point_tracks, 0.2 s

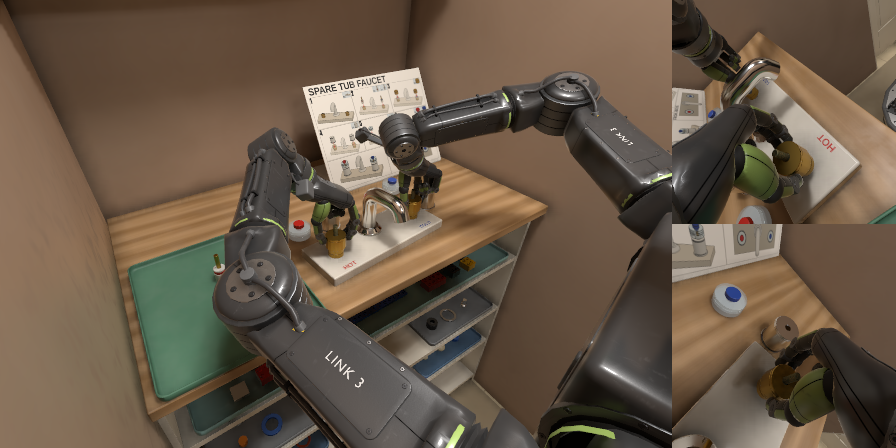R 180 -54 842, 2 82 57, 67 -44 60, 38, tips 15 20 125, 24 73 126, 6 73 126, -10 40 66, -21 39 60. L -1 23 726, 2 82 57, -91 24 -33, 38, tips 15 -19 124, 24 -73 126, 6 -72 126, -10 -40 66, -21 -39 60. Base. Camera 505, -1 -82 -57
0: (416.3, 153.0, 0.774)
1: (404.2, 205.1, 0.825)
2: (417.3, 195.4, 0.860)
3: (0.015, 0.020, 0.125)
4: (0.024, 0.073, 0.126)
5: (0.006, 0.073, 0.126)
6: (-0.010, 0.040, 0.066)
7: (-0.021, 0.039, 0.060)
10: (333.4, 182.3, 0.659)
11: (321.6, 238.0, 0.717)
12: (347.4, 230.8, 0.736)
13: (0.015, -0.019, 0.124)
14: (0.024, -0.073, 0.126)
15: (0.006, -0.072, 0.126)
16: (-0.010, -0.040, 0.066)
17: (-0.021, -0.039, 0.060)
base: (0.000, 0.000, 0.000)

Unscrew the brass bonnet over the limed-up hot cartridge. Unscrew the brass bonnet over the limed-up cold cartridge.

0: (416.6, 152.9, 0.775)
1: (408.0, 204.3, 0.828)
2: (413.6, 196.0, 0.859)
3: (0.015, 0.028, 0.123)
4: (0.023, 0.069, 0.125)
5: (0.006, 0.070, 0.124)
6: (-0.010, 0.040, 0.065)
7: (-0.021, 0.039, 0.059)
10: (333.4, 182.8, 0.660)
11: (326.2, 238.9, 0.716)
12: (342.7, 230.9, 0.738)
13: (0.015, -0.022, 0.124)
14: (0.024, -0.070, 0.126)
15: (0.006, -0.069, 0.125)
